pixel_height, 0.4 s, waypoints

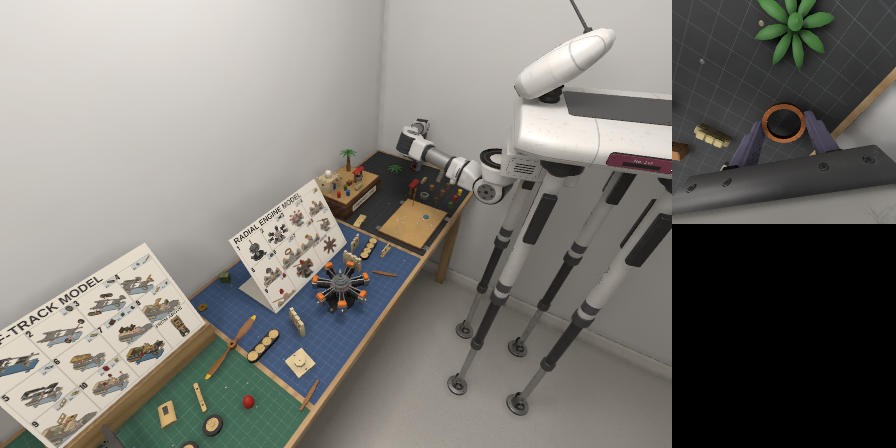R 395 935 1557, 0 100 0, -17 0 99, 56. Base. Camera 965, -2 65 76, 100 3 0

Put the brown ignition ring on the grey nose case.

R414157104500500500494 B500500500
